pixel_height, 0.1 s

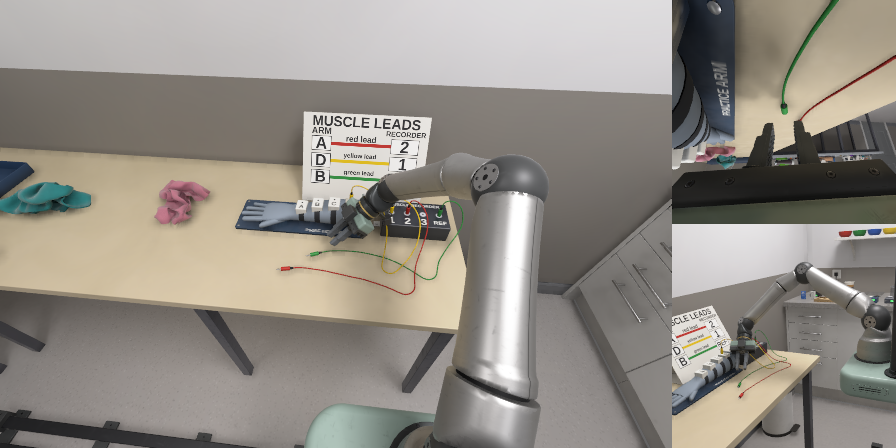R -8 654 555, -71 68 -21, 29 1 -96, 23. Base. Head 6 47. Camera 717, 0 73 68, 100 0 0

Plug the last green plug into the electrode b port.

R328240053500499500500 B500500500
